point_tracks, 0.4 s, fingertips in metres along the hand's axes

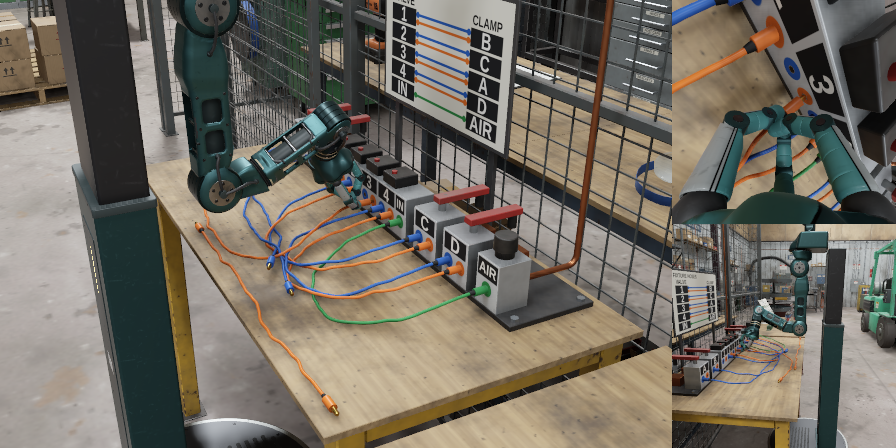R 44 -54 1760, 47 66 59, 78 0 -63, 5, tips 0 -9 152, -10 -6 133, -10 6 152. Base. Camera 1605, -2 -90 -44
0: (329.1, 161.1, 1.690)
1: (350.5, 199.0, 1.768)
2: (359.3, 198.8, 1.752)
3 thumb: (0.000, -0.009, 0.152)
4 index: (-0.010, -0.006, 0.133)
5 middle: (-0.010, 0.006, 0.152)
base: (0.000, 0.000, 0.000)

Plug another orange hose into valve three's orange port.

0: (339.3, 157.5, 1.698)
1: (361.4, 195.2, 1.775)
2: (368.5, 195.0, 1.762)
3 thumb: (0.000, 0.006, 0.143)
4 index: (-0.009, -0.005, 0.134)
5 middle: (0.005, -0.003, 0.142)
